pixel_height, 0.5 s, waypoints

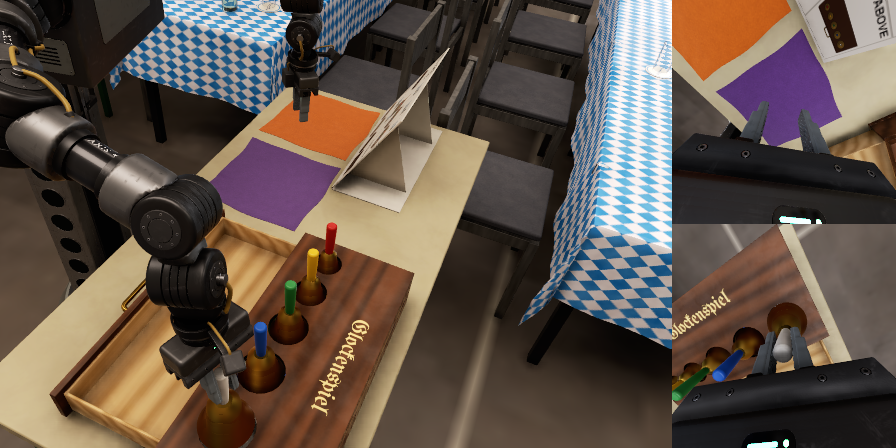R -102 697 378, 15 98 -13, -65 0 -76, 20. L -28 727 1143, 0 100 0, 34 0 -94, 43. Base. Camera 922, 6 69 72, 100 -8 0

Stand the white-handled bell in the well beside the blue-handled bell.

R224388213499498499480 L299110194500498500500 B500500501
